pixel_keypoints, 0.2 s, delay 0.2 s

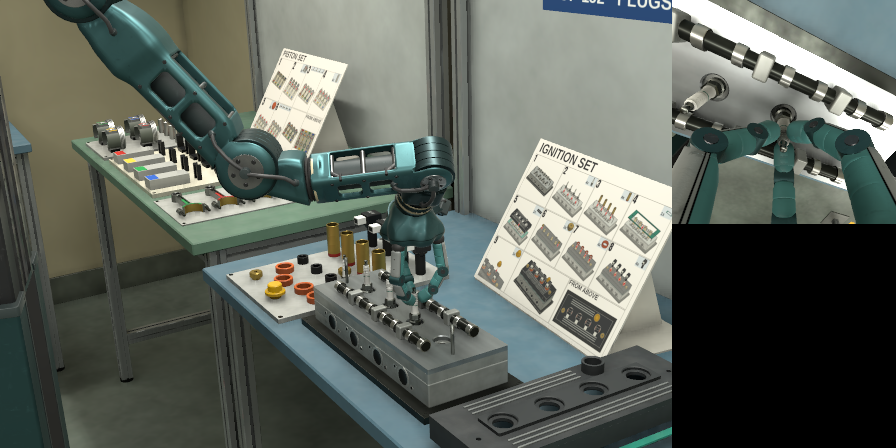R 126 111 1501, 6 94 33, 37 28 -88, 9, tips 0 -13 151, 10 6 151, -11 7 152. Base. Camera 715, -6 -94 -33

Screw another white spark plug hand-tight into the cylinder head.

R574496500577598498577606502t500506496i491494494m510494495 B500500500
